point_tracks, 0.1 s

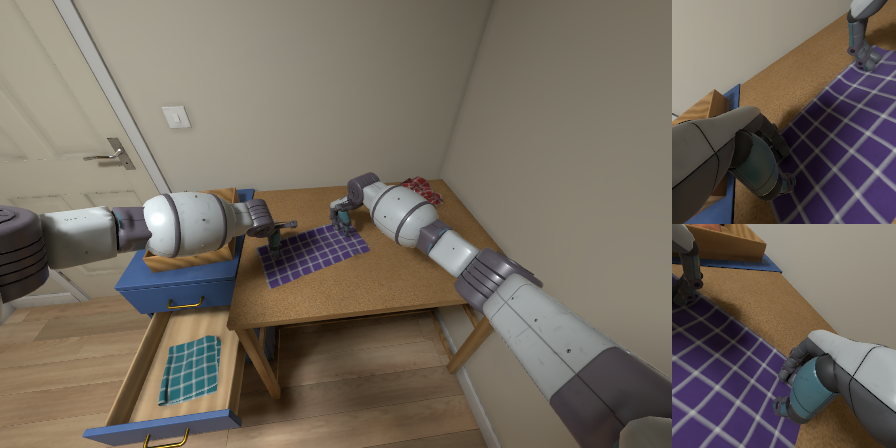R 24 21 1000, 6 82 58, -52 -46 71, 30, tips 21 33 153, 30 83 154, 6 84 154. L -218 101 917, 2 83 56, 21 55 -81, 31, tips 21 -32 153, 30 -84 154, 6 -84 154. Base. Head -7 41. Camera 1506, 0 -75 -66
0: (339.4, 202.1, 0.931)
1: (344.4, 231.3, 0.983)
2: (337.6, 225.2, 1.018)
3: (0.021, 0.033, 0.153)
4: (0.030, 0.083, 0.154)
5: (0.006, 0.084, 0.154)
10: (269.7, 223.5, 0.849)
11: (275.2, 255.2, 0.897)
12: (275.0, 246.3, 0.938)
13: (0.021, -0.032, 0.153)
14: (0.030, -0.084, 0.154)
15: (0.006, -0.084, 0.154)
base: (0.000, 0.000, 0.000)
head: (-0.120, 0.721)

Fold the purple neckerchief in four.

0: (339.1, 202.0, 0.934)
1: (344.1, 231.1, 0.985)
2: (337.4, 225.1, 1.020)
4: (0.030, 0.082, 0.154)
5: (0.006, 0.083, 0.154)
10: (269.4, 223.4, 0.851)
11: (274.9, 255.0, 0.898)
12: (274.8, 246.2, 0.939)
13: (0.021, -0.033, 0.153)
